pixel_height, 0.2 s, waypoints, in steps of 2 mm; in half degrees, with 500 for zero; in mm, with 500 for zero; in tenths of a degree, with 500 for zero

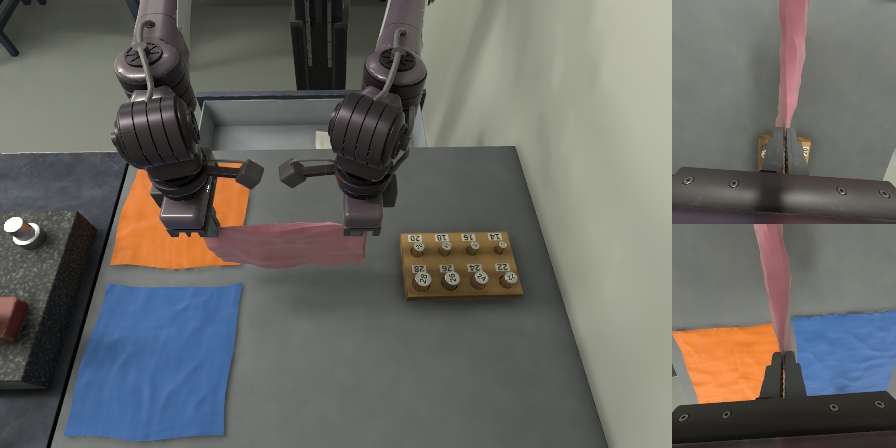R -184 537 296, 0 100 0, 0 0 -100, 2. L 35 536 298, 0 100 0, -1 0 100, 2. Base. Camera 1626, 1 87 49, 100 -1 0

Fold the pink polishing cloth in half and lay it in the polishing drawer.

R214222543500500500499 L359221544500500500498 B500500500
